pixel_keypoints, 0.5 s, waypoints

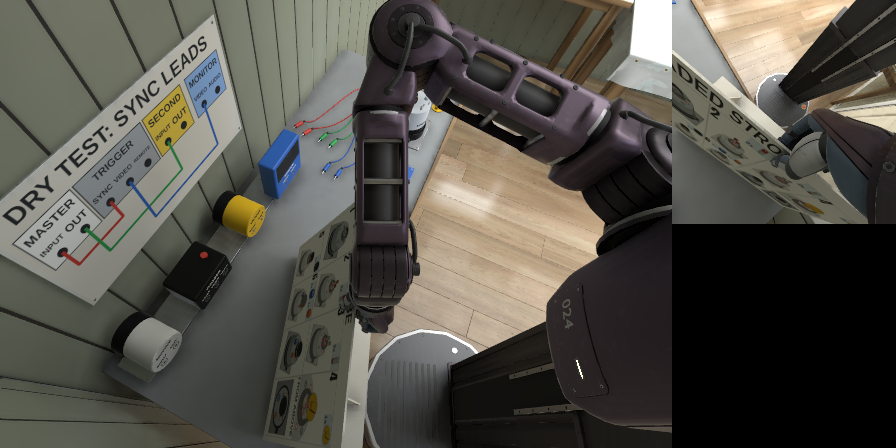R 22 136 594, -60 33 72, 79 38 48, 0, tips 12 32 103, 19 41 103, 5 41 103, -8 36 47, -18 35 43. Base. Camera 1644, 5 -49 -87

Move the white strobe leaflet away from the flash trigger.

R566653450509643478517652474t507540471i495483490m499482488r500500500l500500500 B500500500
